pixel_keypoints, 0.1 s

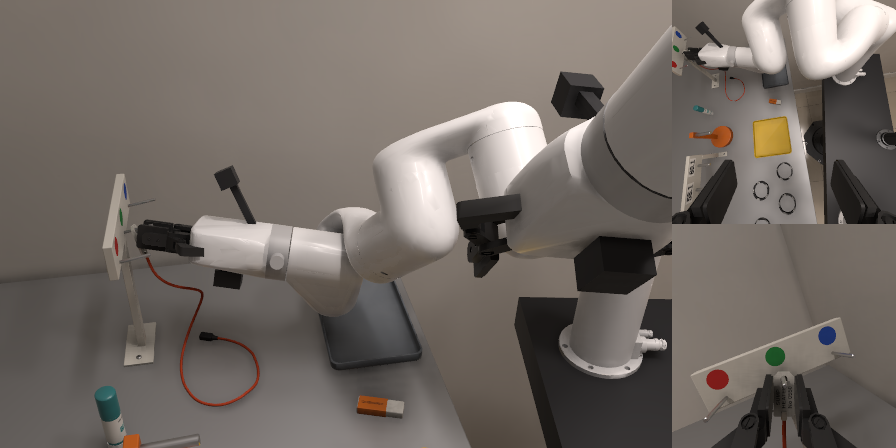R -239 16 957, -99 -14 -5, -2 -22 98, 21. L 158 26 537, -12 41 91, 99 8 9, 89. Camera 719, -1 -84 -54

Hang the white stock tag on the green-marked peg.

R407536500317522504323514498 L781442500
